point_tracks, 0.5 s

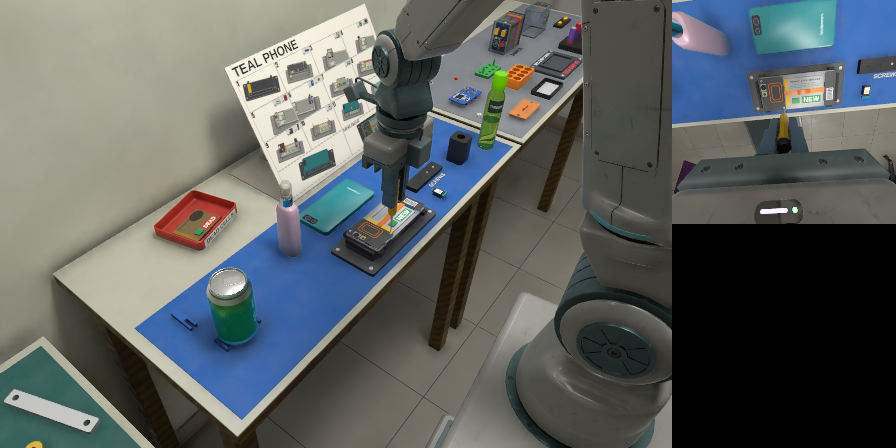R 89 -44 805, 0 75 66, 64 -51 58, 14. Base. Camera 1359, 0 -75 -67
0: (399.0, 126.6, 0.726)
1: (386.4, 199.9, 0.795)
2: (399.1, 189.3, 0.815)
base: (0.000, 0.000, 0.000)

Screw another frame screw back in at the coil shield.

0: (398.4, 126.8, 0.726)
1: (396.2, 198.3, 0.799)
2: (388.6, 191.4, 0.812)
